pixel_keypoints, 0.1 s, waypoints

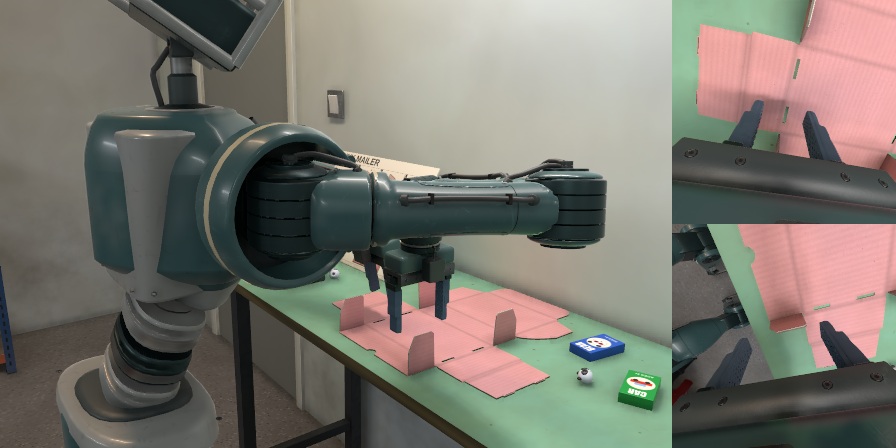R 138 157 1018, 2 97 26, 85 -15 50, 85. L 96 132 1240, 18 92 35, 54 21 -82, 50. Base. Camera 504, -1 -97 -25

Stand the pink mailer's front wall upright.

R582537500556650500605629500 L536516501556604500536589500 B499500500
